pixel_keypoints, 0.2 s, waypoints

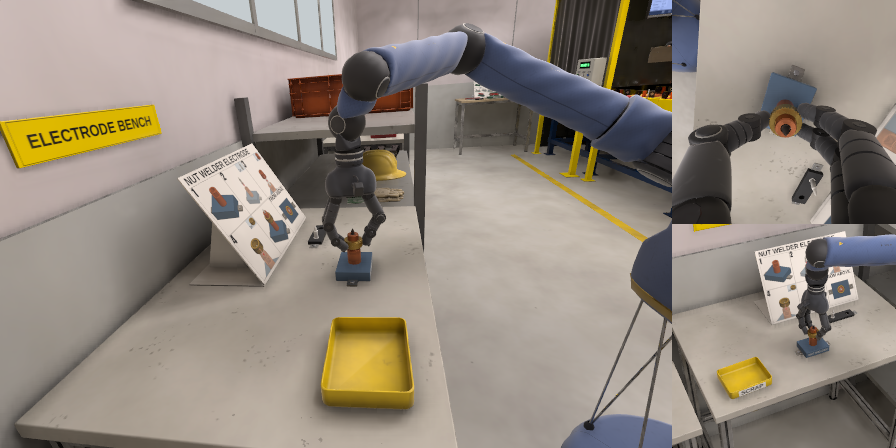R 42 35 800, 8 92 38, -99 11 -8, 33, tips 0 -28 177, 15 27 178, -15 27 179. Base. Camera 425, -8 -92 -38

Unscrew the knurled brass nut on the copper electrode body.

R514447501525518504510523497t500510497i500493498m500492497 B500500500
